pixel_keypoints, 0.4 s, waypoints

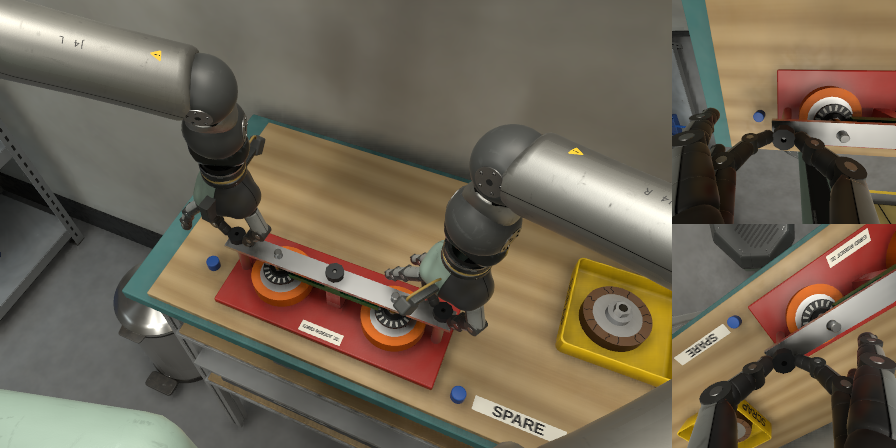R 149 117 785, -1 53 85, -61 -68 41, 21, tips 0 -20 144, 23 87 141, 0 18 147, -23 83 144. L -152 13 872, -3 55 83, 88 41 -24, 21, tips 0 20 145, 23 -79 145, 0 -19 146, -23 -77 145. Base. Camera 838, -4 -58 -82

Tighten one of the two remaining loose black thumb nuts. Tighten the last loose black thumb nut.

R618569497605640501608614496t500508497i500500500m500487495r500504497 L386444496402523498397502501t500492497i500500500m500512496r500499500 B500500500
